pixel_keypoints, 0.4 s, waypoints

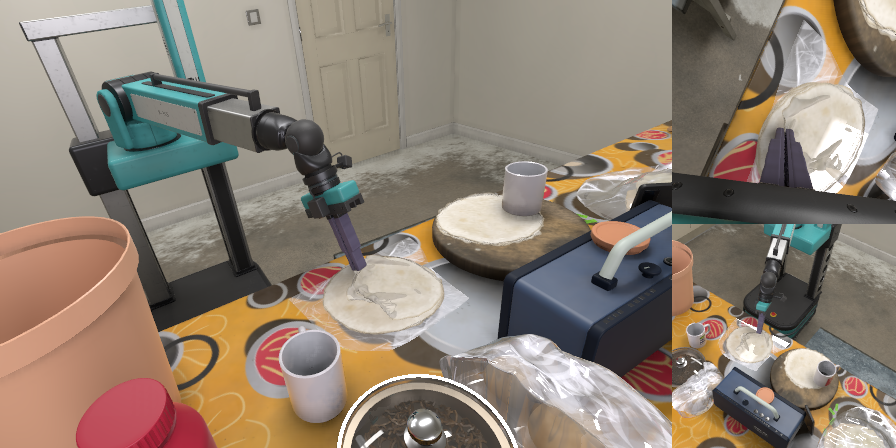R 44 80 808, 39 90 22, 62 -8 -78, 2. Camera 1246, -12 -86 -50

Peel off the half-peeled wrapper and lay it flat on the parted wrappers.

R496474499516554495521553501
